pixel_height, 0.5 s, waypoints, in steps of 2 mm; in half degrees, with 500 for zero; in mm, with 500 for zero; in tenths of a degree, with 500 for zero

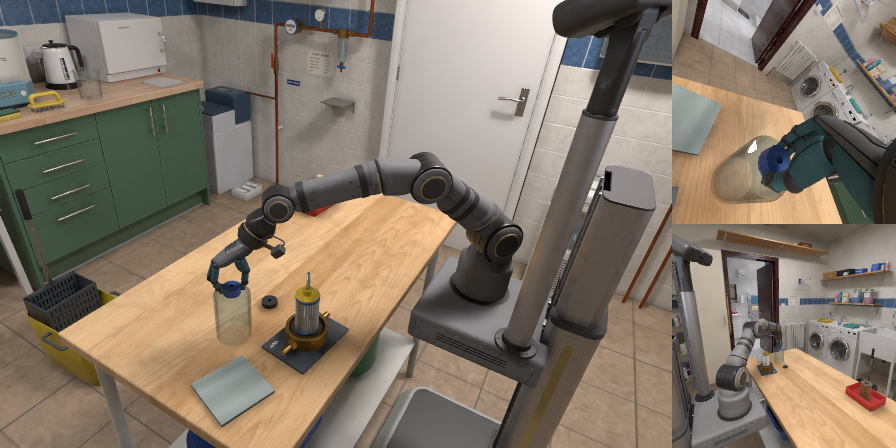R -193 603 740, 0 100 0, -97 0 -25, 30, tips 13 14 105, 18 57 105, 3 56 105. Base. Camera 1558, 3 50 86, 100 -6 0

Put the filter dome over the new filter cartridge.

R229273495500500500484t501516497i500489498m500495499 B500500500
